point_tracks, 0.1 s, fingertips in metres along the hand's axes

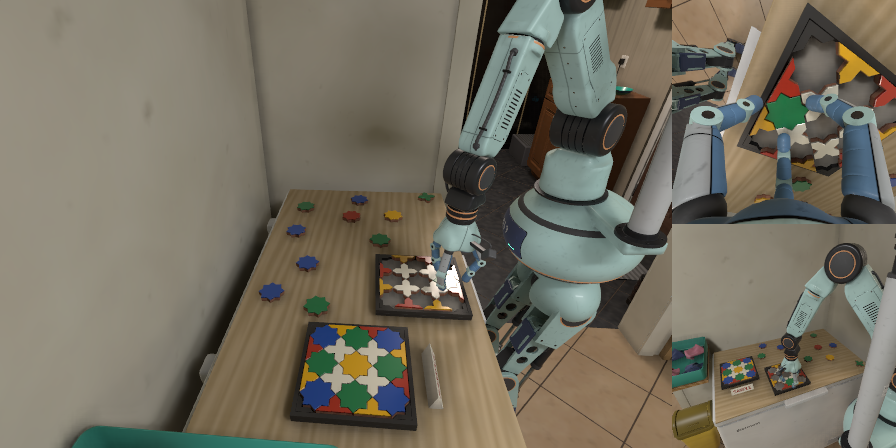R 254 115 834, 1 85 52, -100 -4 9, 57, tips 0 -36 147, 32 18 147, -32 18 147. Base. Camera 591, -1 -85 -52
0: (457.1, 229.2, 0.772)
1: (465.8, 275.4, 0.831)
2: (430.9, 273.5, 0.838)
3 thumb: (0.000, -0.036, 0.147)
4 index: (0.032, 0.018, 0.147)
5 middle: (-0.032, 0.018, 0.147)
base: (0.000, 0.000, 0.000)

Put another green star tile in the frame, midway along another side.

0: (454.4, 224.1, 0.774)
1: (466.2, 270.7, 0.832)
2: (425.7, 268.6, 0.840)
3 thumb: (0.000, -0.043, 0.147)
4 index: (0.036, 0.021, 0.147)
5 middle: (-0.037, 0.021, 0.147)
